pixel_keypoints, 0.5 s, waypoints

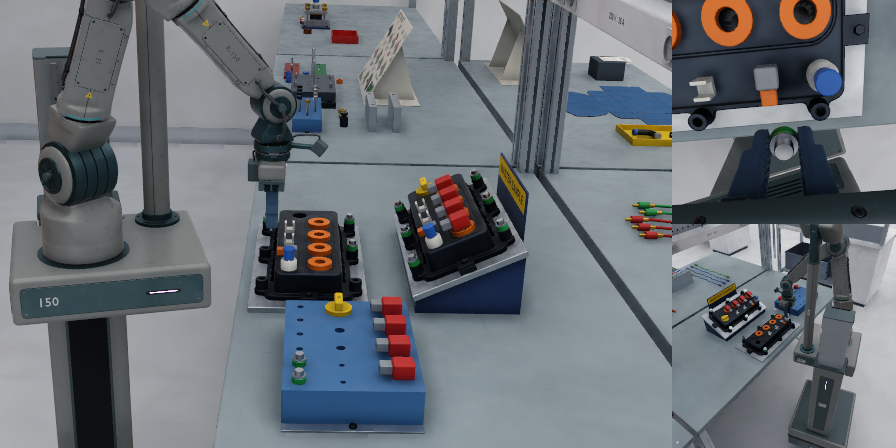R -120 -10 1784, -4 93 36, 2 36 -93, 20. Base. Camera 780, 3 -93 -36

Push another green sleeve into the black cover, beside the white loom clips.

R429401560429483555428491562 B500500500
